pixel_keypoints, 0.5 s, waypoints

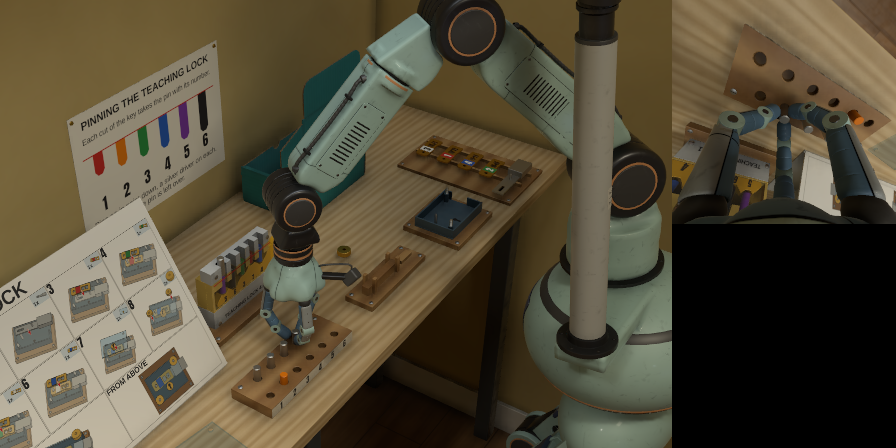R -65 171 1606, 0 82 57, -56 47 -68, 12, tips 0 -14 147, 13 7 146, -12 7 146. Base. Camera 1101, 0 -82 -57

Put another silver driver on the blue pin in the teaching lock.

R457555493464638493454652495t500523486i472484479m528484479
